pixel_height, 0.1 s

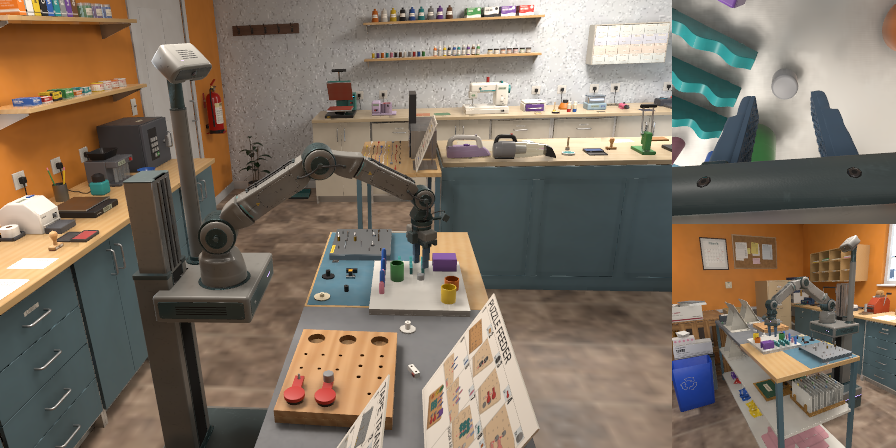R 252 730 1624, 0 100 0, 44 0 -90, 40. Base. Camera 814, -1 34 94, 100 4 0

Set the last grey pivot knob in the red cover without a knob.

R420268057 B500500500
